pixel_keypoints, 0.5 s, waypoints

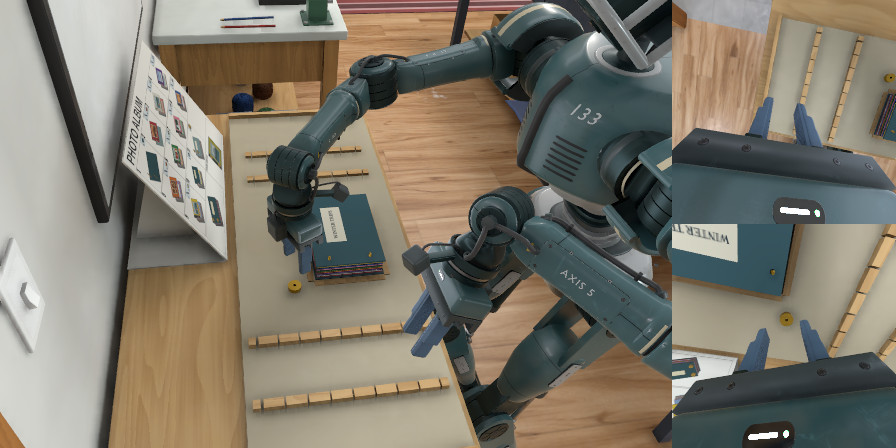R -71 61 1070, 0 72 70, 55 58 -60, 44. L 109 151 785, -40 77 50, -16 -59 79, 30. Base. Camera 884, 5 -72 -70

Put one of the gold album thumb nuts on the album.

R459506517447559514468590519 L625568501 B500500500
